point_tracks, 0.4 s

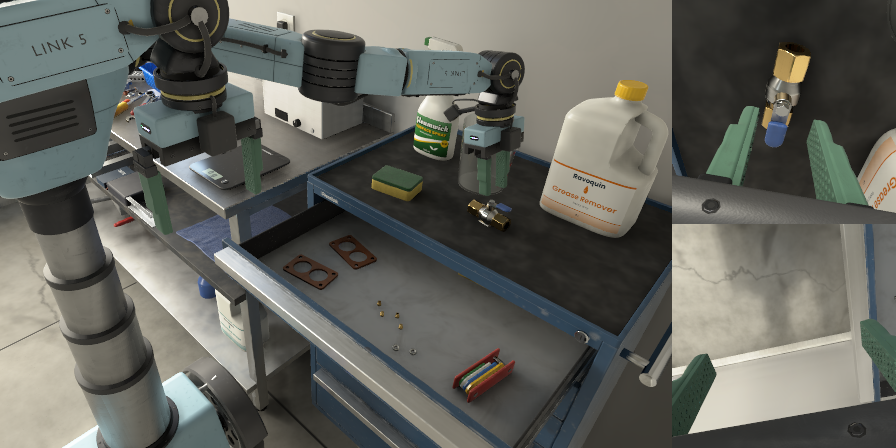R -144 -27 567, -2 82 58, 71 -40 58, 110. L 298 -75 936, 12 89 44, 80 -35 50, 38. Camera 1517, 2 -82 -58
0: (194.2, 99.1, 0.498)
1: (157.9, 222.1, 0.529)
2: (255.1, 179.9, 0.605)
10: (493.9, 121.5, 0.883)
11: (501.9, 178.9, 0.950)
12: (482.3, 188.4, 0.921)

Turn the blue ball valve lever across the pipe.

0: (194.2, 99.0, 0.498)
1: (157.9, 222.0, 0.529)
2: (255.0, 179.8, 0.605)
10: (494.2, 121.7, 0.884)
11: (502.4, 179.4, 0.949)
12: (484.0, 188.3, 0.923)
